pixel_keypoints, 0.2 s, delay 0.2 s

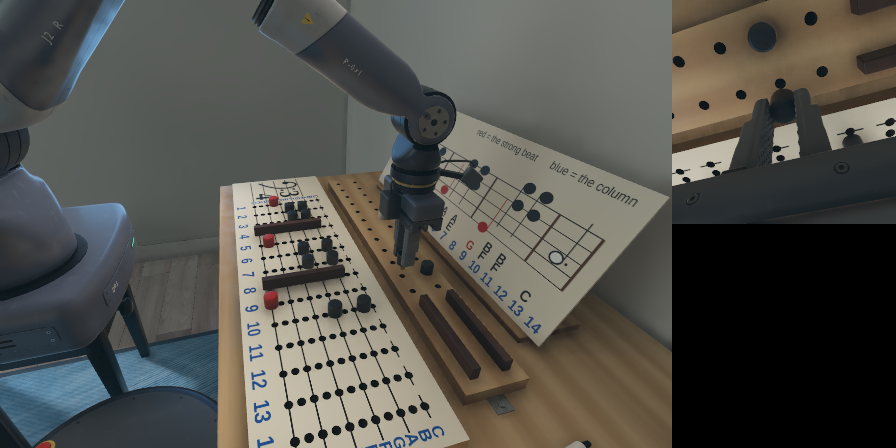R 112 49 580, -1 87 50, 27 48 -83, 20. Base. Camera 383, 1 -86 -50

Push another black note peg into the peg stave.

R553448392544551391549563417 B500500500
